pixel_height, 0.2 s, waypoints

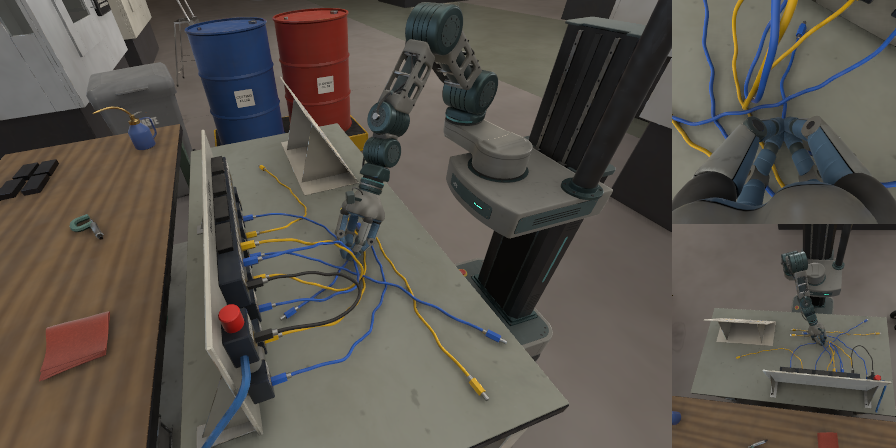R 0 595 588, -34 78 -53, -30 44 85, 0, tips 0 -8 160, 10 0 160, 0 11 160, -11 0 160. Base. Camera 632, -4 65 76, 100 6 0

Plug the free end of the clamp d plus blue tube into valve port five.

R349250038500500500499t500520488i472500482m500472482r529500482 B500500500
